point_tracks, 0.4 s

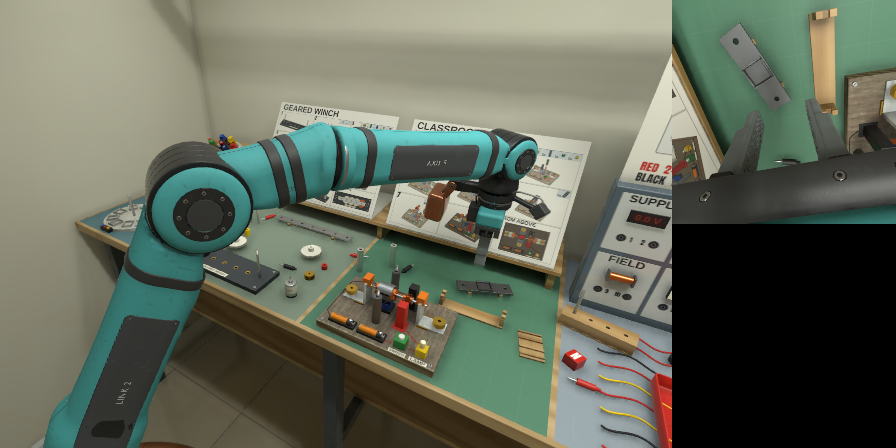R 318 65 788, -1 87 49, -45 43 -78, 42. Camera 558, 1 -87 -49
0: (493.0, 203.1, 0.730)
1: (482.7, 245.9, 0.812)
2: (478.8, 259.9, 0.764)

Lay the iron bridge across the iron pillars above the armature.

0: (499.6, 221.5, 0.774)
1: (484.7, 259.6, 0.859)
2: (490.8, 275.3, 0.805)
